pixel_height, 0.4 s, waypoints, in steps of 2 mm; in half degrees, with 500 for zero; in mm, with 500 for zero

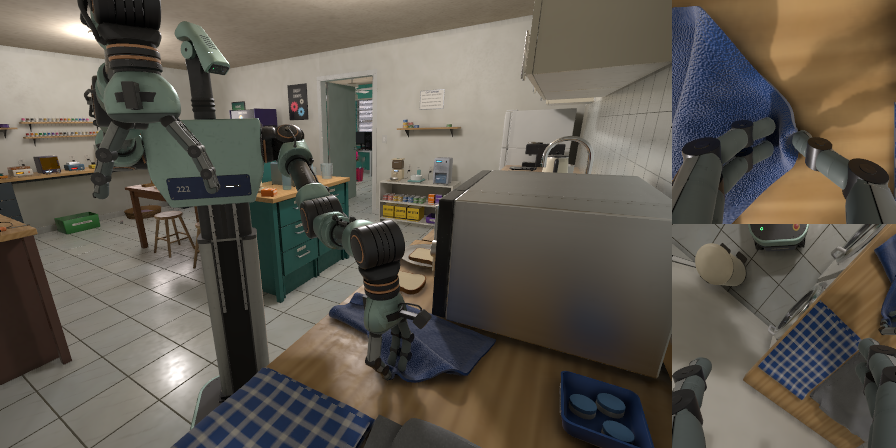R -258 73 466, 0 100 0, 98 0 21, 126, tips 0 -75 146, 12 74 147, -12 74 147. L 88 418 492, 12 99 -3, -69 6 -73, 16, tips 0 16 145, 12 -16 147, -12 -17 147. Camera 1347, -1 29 96, 100 3 0

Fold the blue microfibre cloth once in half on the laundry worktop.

R157184637500500500500 L392363465500500500484t500492500i500509500m500509500
